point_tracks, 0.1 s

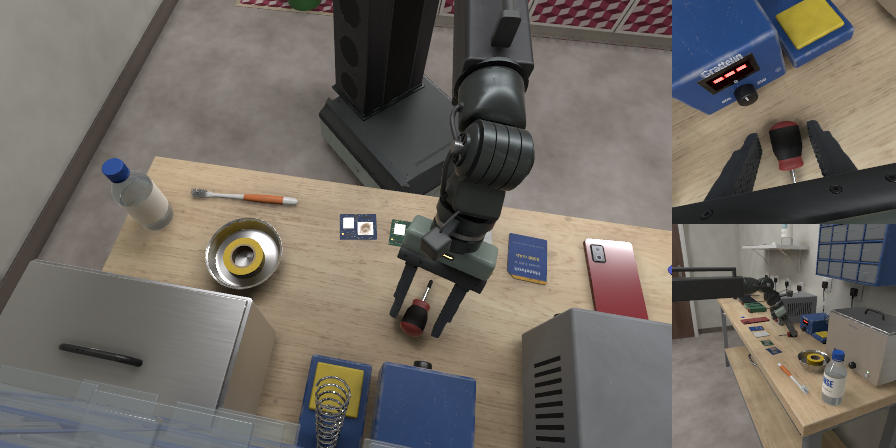R 117 133 583, -21 81 55, -89 -39 24, 53. Camera 1515, -3 -45 -89
0: (446.5, 251.1, 0.517)
1: (440.6, 326.8, 0.575)
2: (393.2, 304.3, 0.592)

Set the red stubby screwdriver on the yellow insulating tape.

0: (441.6, 260.8, 0.517)
1: (437.8, 330.9, 0.583)
2: (391.1, 308.5, 0.600)
